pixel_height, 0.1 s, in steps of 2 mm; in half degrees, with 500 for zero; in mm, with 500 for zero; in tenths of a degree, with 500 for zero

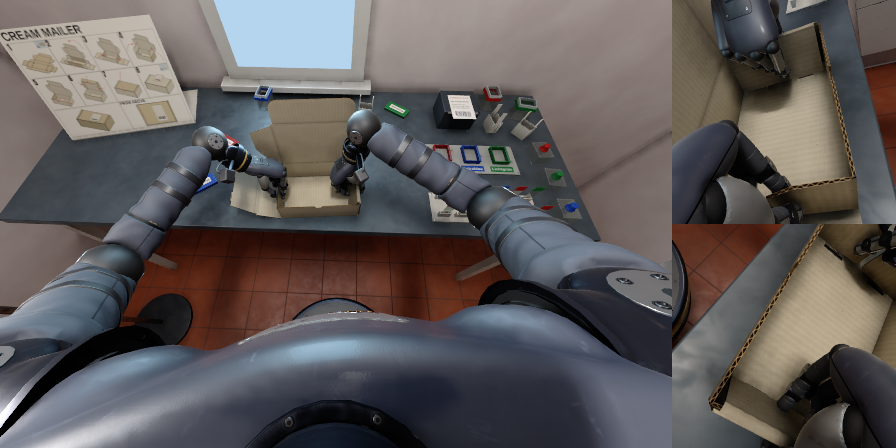R 54 585 384, 46 89 0, -89 46 2, 12, tips 16 29 123, 15 69 125, 7 44 66, -10 41 59, -22 41 54. L -163 585 369, 9 97 -23, -93 0 -36, 0, tips 15 -39 124, 17 -51 125, 6 -45 62, -10 -43 56, -22 -42 50. Base. Camera 1385, 0 90 43, 100 0 0

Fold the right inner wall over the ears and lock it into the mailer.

R354191399499500499488t502517495i503478493m500500500r500501499l500500499 L280195398499500500500t509478490i504519492m500500500r500500500l500500501 B500500500
